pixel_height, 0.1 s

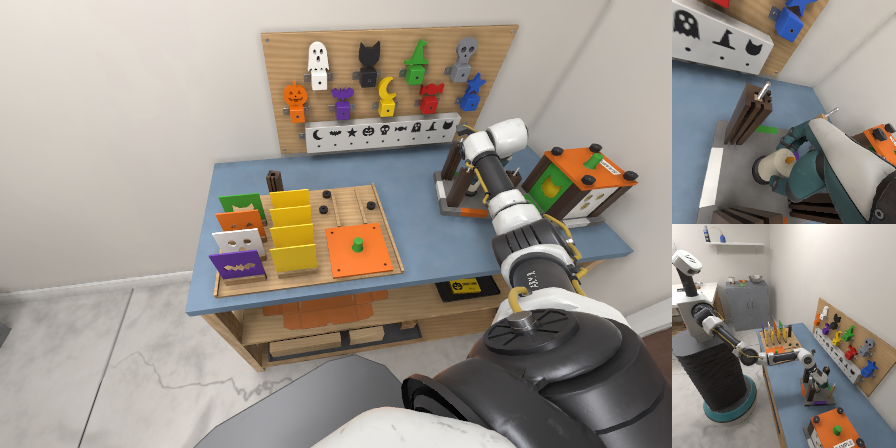R 441 551 644, -2 100 0, 58 1 81, 33, tips 15 21 125, 24 69 126, 6 69 125, -10 42 56, -22 42 51. Base. Head -29 49. Camera 642, 1 78 63, 100 -1 0

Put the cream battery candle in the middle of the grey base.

R475175089500500500485t502517496i498489497m500493498r500500500l501499501 B500500500 E500499
